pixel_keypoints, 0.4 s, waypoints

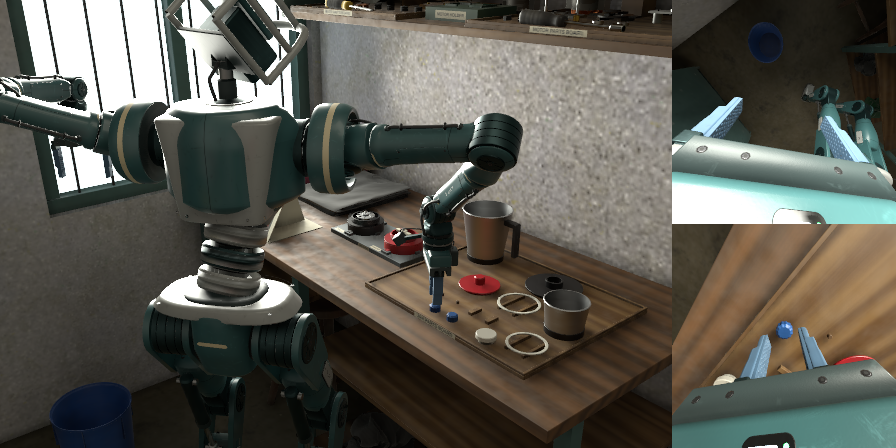R 227 160 1526, 2 93 37, -1 -37 93, 40. L -629 -130 1683, 2 93 37, 100 0 -8, 110. Base. Camera 779, -3 -93 -38

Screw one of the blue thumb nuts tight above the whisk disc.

R599544505600625505596606505 L242352500 B500500500
